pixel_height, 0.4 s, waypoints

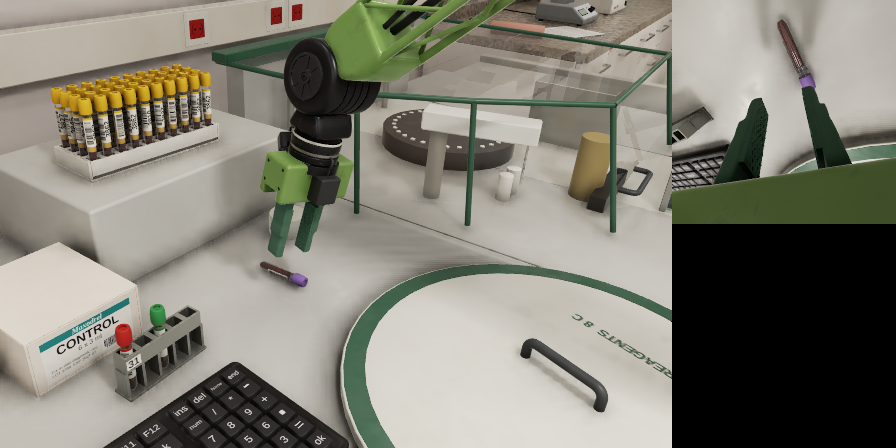R -47 417 694, -21 98 -4, 74 19 65, 36. Camera 479, 2 47 88, 100 -4 0

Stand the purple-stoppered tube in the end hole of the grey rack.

R295257043527480505500
